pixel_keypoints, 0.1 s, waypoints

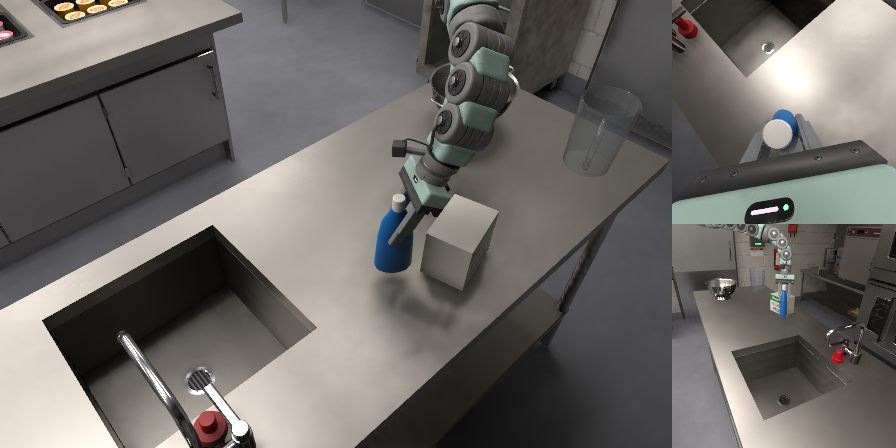R 111 13 1051, -41 70 59, -21 -70 68, 40. Base. Camera 1822, 0 -70 -72

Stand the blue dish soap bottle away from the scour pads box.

R585440499559521503551495497 B501474500
